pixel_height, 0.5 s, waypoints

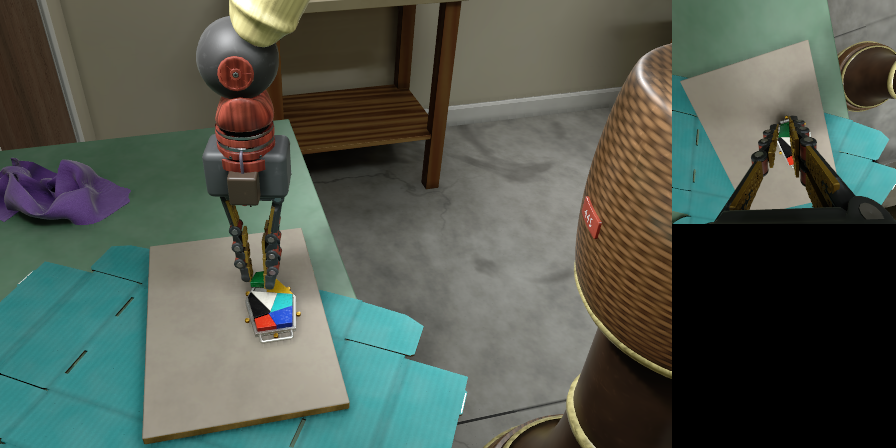R -97 528 599, 0 100 -1, 100 0 -3, 17. Camera 584, 0 61 79, 100 0 0

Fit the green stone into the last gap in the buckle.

R257268052500500500497
